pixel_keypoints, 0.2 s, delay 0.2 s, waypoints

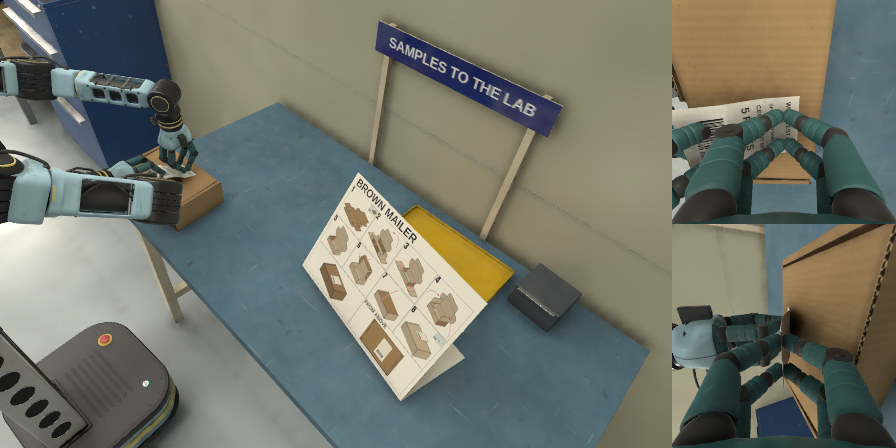R -488 -141 1223, 58 -26 77, -28 82 49, 0, tips 18 -8 128, 19 5 128, -19 5 128, -19 -6 129. L -442 -168 1279, -7 68 73, 64 -53 55, 0, tips 19 6 130, 19 -7 130, -19 -6 130, -19 8 130. Base. Camera 956, 6 -68 -73

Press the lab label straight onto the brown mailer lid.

R280434500322416500321426500t500503499i500496498m500492496r500513493 L338367510349416509344420509t500499500i500504499m500503499r500497499 B500500500
